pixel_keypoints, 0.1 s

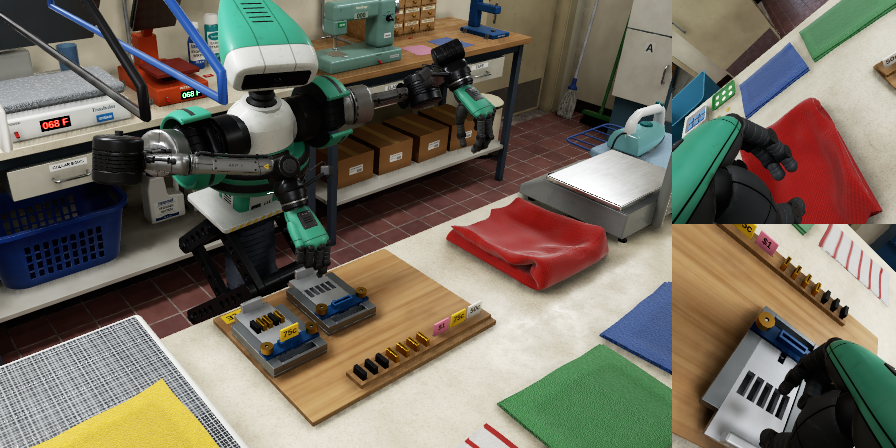R -50 90 1427, -8 81 58, 59 50 -63, 22, tips 15 21 125, 15 72 125, 6 44 74, -10 40 66, -21 39 59. L 322 -191 1576, -1 87 49, -67 -37 65, 24, tips 15 -28 124, 24 -66 125, 7 -66 125, -10 -40 66, -22 -39 60. Base. Camera 870, 2 -87 -49

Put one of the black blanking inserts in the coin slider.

R491509471482569473495587469t500499500i500501500m500500500r500500499l499500499 L638308500t500500500i500499500r500500500l500500500 B500500500
